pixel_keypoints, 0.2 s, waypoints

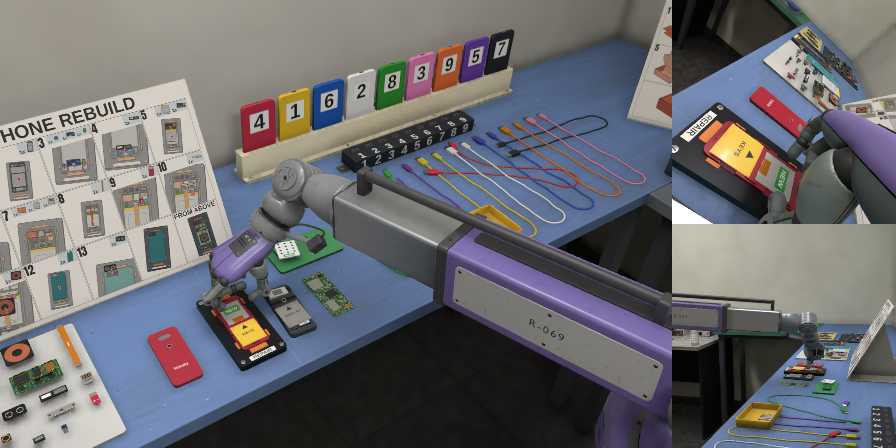R -161 134 1132, -9 79 60, -84 26 -47, 19, tips 16 21 105, 17 75 105, 6 35 83, -8 29 73, -18 31 66. Base. Camera 851, 3 -77 -63

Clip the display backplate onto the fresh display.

R424525494434605495410617493t500499501i500501500m500500502r499501503l500502502 B500500500
